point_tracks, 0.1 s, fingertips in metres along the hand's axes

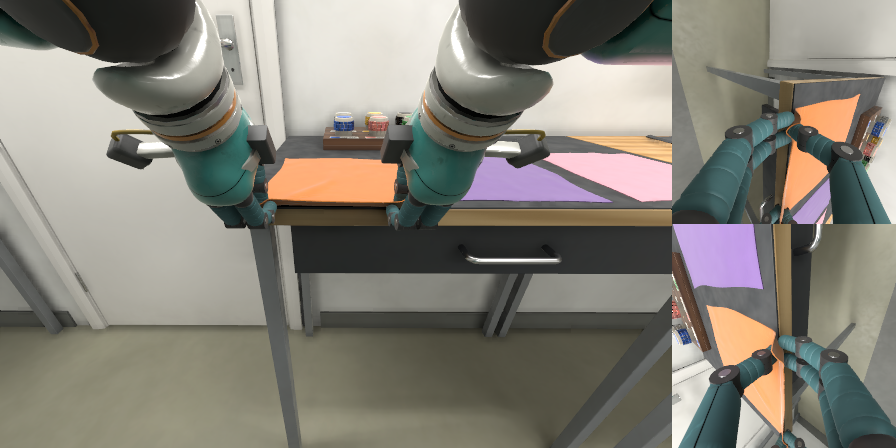R 81 -22 324, -3 35 94, 1 94 -35, 0, tips 0 -10 146, 12 2 146, -12 3 146. L -92 -20 321, 1 36 93, 0 -93 36, 0, tips 0 11 144, 12 3 145, -12 2 144. Base. Head 0 29. Camera 945, 0 -88 -48
0: (441.7, 142.2, 0.212)
1: (400.9, 197.6, 0.327)
2: (402.5, 212.7, 0.320)
3 thumb: (0.000, -0.010, 0.146)
4 index: (0.012, 0.002, 0.146)
5 middle: (-0.012, 0.003, 0.146)
10: (216.4, 142.5, 0.209)
11: (259.6, 198.7, 0.325)
12: (258.0, 213.9, 0.318)
13 thumb: (0.000, 0.011, 0.144)
14 index: (0.012, 0.003, 0.145)
15 middle: (-0.012, 0.002, 0.144)
base: (0.000, 0.000, 0.000)
head: (0.000, 0.498)

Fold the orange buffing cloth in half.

0: (446.9, 136.9, 0.204)
1: (403.3, 195.5, 0.320)
2: (405.0, 211.0, 0.313)
3 thumb: (0.000, -0.002, 0.143)
4 index: (0.012, -0.002, 0.144)
5 middle: (-0.012, -0.001, 0.144)
10: (212.8, 137.0, 0.203)
11: (258.1, 196.3, 0.318)
12: (256.4, 211.9, 0.311)
13 thumb: (0.000, -0.003, 0.137)
14 index: (0.012, 0.013, 0.139)
15 middle: (-0.012, 0.011, 0.140)
head: (-0.002, 0.498)
